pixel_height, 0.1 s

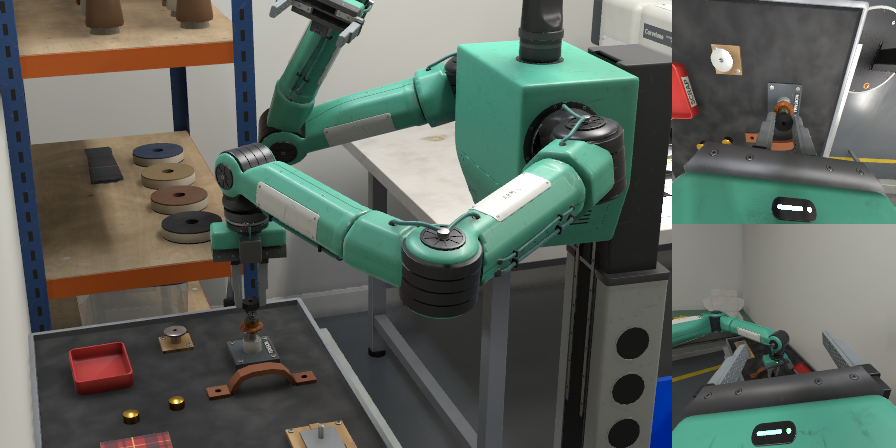R -48 341 1755, -33 11 -94, -89 -36 27, 110. L -139 715 1512, -1 100 1, 99 1 17, 25. Camera 817, 0 37 93, 100 1 0

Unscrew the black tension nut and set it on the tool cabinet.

R308024476500500500500 L251297102500443499488
